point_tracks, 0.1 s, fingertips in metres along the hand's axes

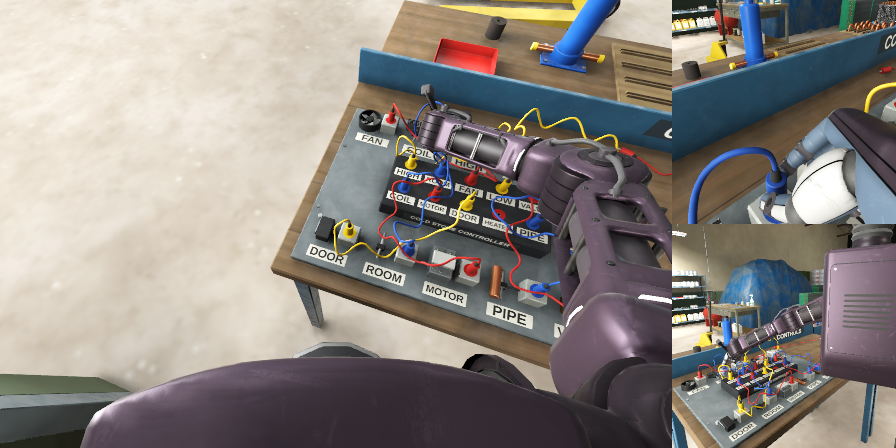R 259 -243 737, -12 -23 96, 98 -19 8, 4, tips 13 27 104, 13 50 106, 6 38 53, -8 36 47, -18 35 43. Base. Head 0 62. Camera 612, 0 -47 -88
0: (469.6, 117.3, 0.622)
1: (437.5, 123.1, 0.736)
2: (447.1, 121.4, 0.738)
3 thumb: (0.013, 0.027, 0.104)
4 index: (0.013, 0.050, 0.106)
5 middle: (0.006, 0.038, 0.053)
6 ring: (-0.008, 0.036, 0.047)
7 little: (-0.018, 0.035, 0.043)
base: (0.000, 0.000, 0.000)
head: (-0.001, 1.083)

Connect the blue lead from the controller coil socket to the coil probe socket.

0: (468.7, 118.5, 0.624)
1: (437.9, 123.8, 0.739)
2: (445.7, 122.3, 0.741)
3 thumb: (0.014, 0.040, 0.100)
4 index: (0.015, 0.037, 0.101)
6 ring: (-0.008, 0.036, 0.046)
head: (0.002, 1.082)
